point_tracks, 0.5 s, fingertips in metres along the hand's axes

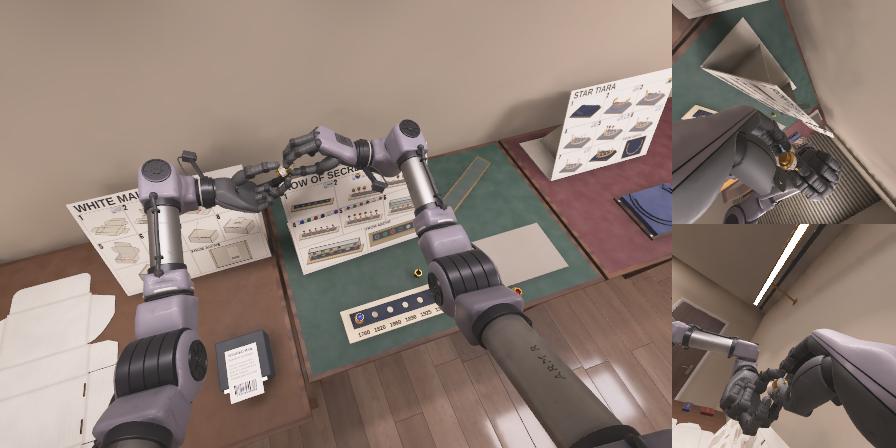R -92 -121 646, -89 38 23, -42 -54 -73, 11, tips 15 34 124, 22 61 125, 5 60 125, -12 43 56, -28 40 51. L -120 -111 651, 89 -41 -21, -37 -35 -86, 30, tips 15 -25 124, 22 -69 125, 5 -69 125, -11 -40 66, -27 -38 59. Base. Head -17 60. Camera 877, 0 -50 -87
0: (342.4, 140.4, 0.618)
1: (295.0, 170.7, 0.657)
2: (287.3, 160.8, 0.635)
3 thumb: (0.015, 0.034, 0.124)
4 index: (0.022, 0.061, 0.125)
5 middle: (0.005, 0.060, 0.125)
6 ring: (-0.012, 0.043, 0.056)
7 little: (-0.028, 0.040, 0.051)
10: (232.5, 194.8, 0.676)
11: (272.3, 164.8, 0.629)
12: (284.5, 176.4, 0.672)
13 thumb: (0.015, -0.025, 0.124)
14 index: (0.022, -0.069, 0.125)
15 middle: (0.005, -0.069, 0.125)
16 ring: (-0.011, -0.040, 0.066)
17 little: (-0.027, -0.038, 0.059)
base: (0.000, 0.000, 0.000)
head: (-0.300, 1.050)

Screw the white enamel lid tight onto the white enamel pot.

0: (342.1, 139.5, 0.619)
1: (293.7, 169.1, 0.652)
2: (288.7, 162.5, 0.638)
3 thumb: (0.016, 0.051, 0.118)
4 index: (0.021, 0.052, 0.122)
5 middle: (0.005, 0.052, 0.121)
7 little: (-0.027, 0.040, 0.051)
10: (232.7, 195.3, 0.679)
11: (274.0, 167.0, 0.637)
12: (283.3, 175.5, 0.670)
13 thumb: (0.015, -0.031, 0.124)
14 index: (0.022, -0.063, 0.125)
15 middle: (0.005, -0.063, 0.125)
